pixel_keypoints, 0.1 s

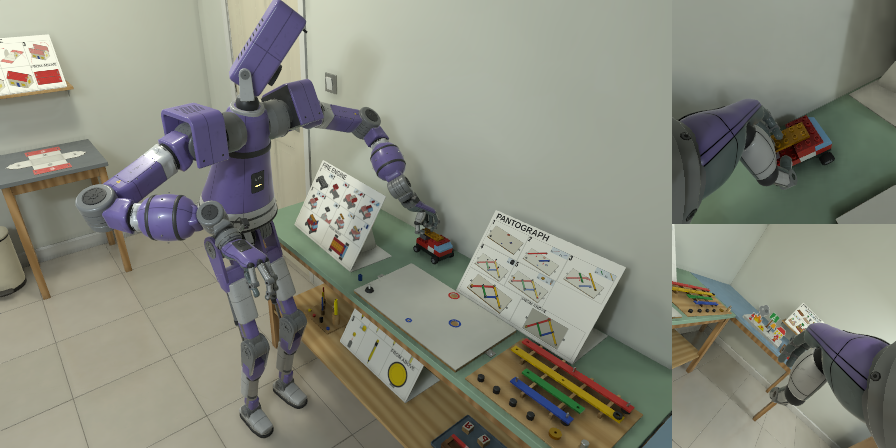R -173 162 1134, 23 96 14, 69 -6 -73, 42, tips 15 18 124, 24 75 125, 6 76 125, -10 40 66. L 341 36 1784, 10 96 24, -85 21 -49, 18, tips 16 -23 107, 17 -68 108, 6 -44 74, -10 -41 67. Base. Camera 981, -1 -87 -48

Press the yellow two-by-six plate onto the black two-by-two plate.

R414528500420600498433601503t500500500i500500500r500500500 L591467498589514505594511502t501498500i501505500m500500500r500501501 B500500500
